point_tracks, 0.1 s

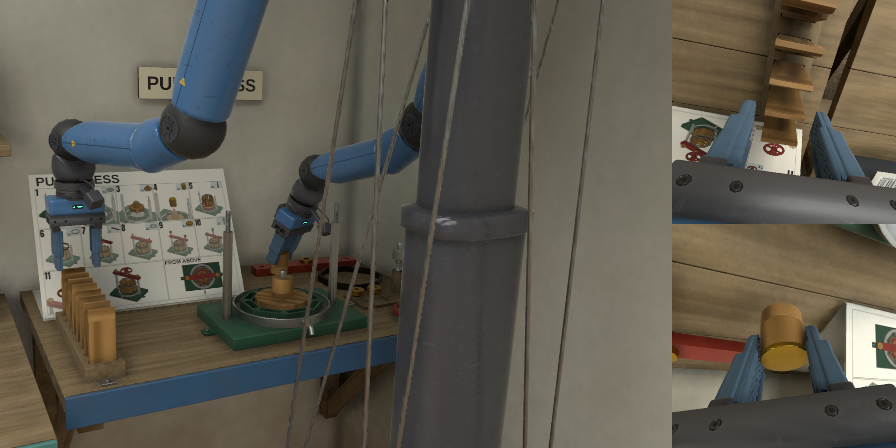R -129 72 1616, -39 83 40, -54 15 -83, 41. L -477 69 1301, -4 97 23, -86 8 -50, 54. Base. Camera 1270, 5 -97 -23
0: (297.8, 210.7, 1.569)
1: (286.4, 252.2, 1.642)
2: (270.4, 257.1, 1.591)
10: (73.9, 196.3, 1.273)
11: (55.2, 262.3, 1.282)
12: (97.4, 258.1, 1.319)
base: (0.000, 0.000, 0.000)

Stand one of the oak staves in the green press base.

0: (288.3, 199.5, 1.519)
1: (276.7, 243.9, 1.587)
2: (261.5, 246.9, 1.546)
10: (73.7, 196.3, 1.272)
11: (55.0, 262.4, 1.282)
12: (97.2, 258.1, 1.319)
